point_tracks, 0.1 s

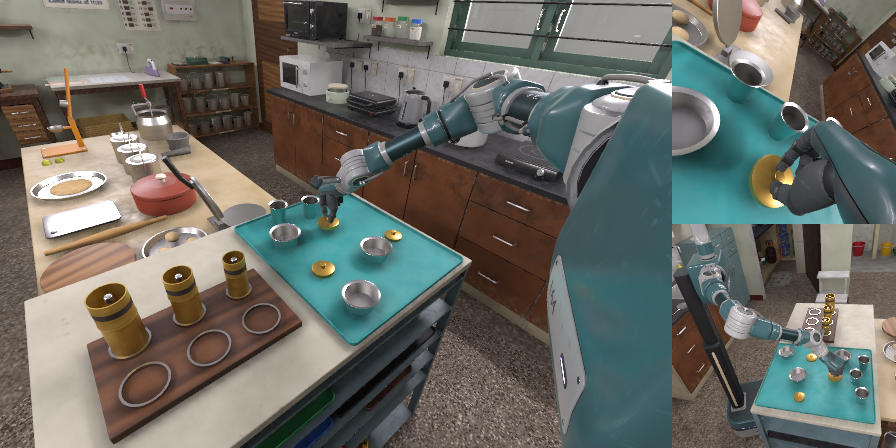R -23 -22 942, -5 83 55, -49 -50 71, 3, tips 15 33 124, 17 58 125, 7 44 69, -10 40 61, -21 40 55. Base. Camera 559, 5 -83 -56
0: (329.0, 179.1, 0.876)
1: (329.3, 217.4, 0.934)
2: (325.7, 213.7, 0.950)
3: (0.015, 0.033, 0.124)
4: (0.017, 0.058, 0.125)
5: (0.007, 0.044, 0.069)
6: (-0.010, 0.040, 0.061)
7: (-0.021, 0.040, 0.055)
base: (0.000, 0.000, 0.000)

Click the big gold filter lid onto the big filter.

0: (319.6, 171.0, 0.838)
1: (320.3, 211.3, 0.897)
2: (317.1, 208.0, 0.912)
3: (0.016, 0.043, 0.122)
4: (0.018, 0.049, 0.122)
5: (0.007, 0.044, 0.067)
6: (-0.010, 0.040, 0.059)
7: (-0.021, 0.040, 0.053)
